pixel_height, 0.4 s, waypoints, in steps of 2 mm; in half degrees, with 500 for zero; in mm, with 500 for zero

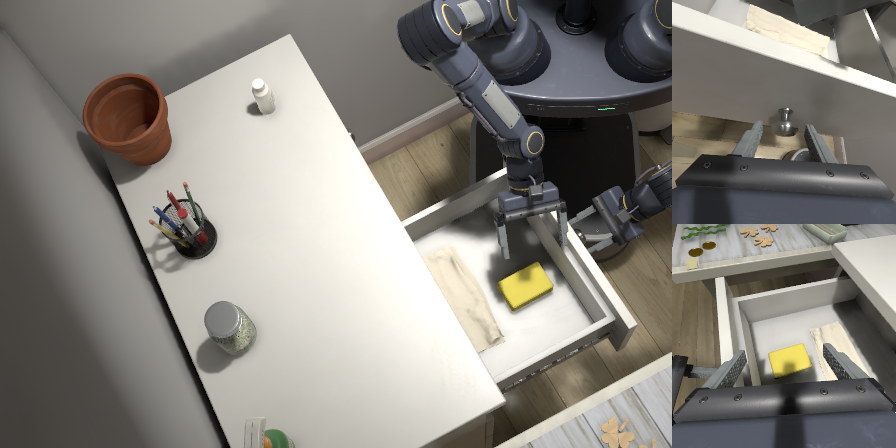R 150 1736 670, 9 70 -71, -97 -9 -22, 110. L 263 1849 731, -70 70 -14, -43 -26 86, 60. Camera 2643, -13 91 39, 99 14 0

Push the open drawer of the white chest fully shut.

R534241458502503501500 L580236395500500500500
